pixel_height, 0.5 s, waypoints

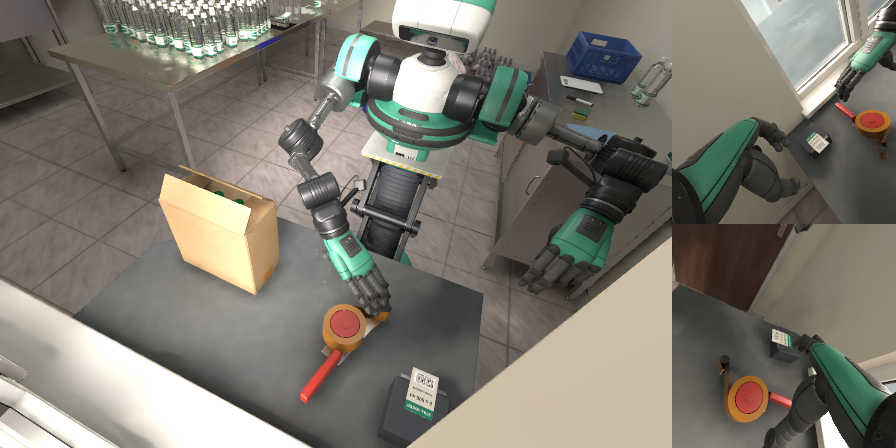R 83 570 385, 0 100 0, 71 0 -70, 96, tips 15 -37 106, 21 129 107, 4 130 109, -12 131 104, -31 125 84. L 391 441 333, -16 99 -5, 61 14 78, 47, tips 15 -16 125, 24 -77 125, 7 -77 125, -10 -40 66, -21 -39 60. Base. Camera 792, 6 72 70, 100 -8 0

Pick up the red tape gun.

R344311093500500500500t500502501i500499501m500498501r500498501l501499501 L532273351500500500499t500500500i500500500l500500500 B500500500
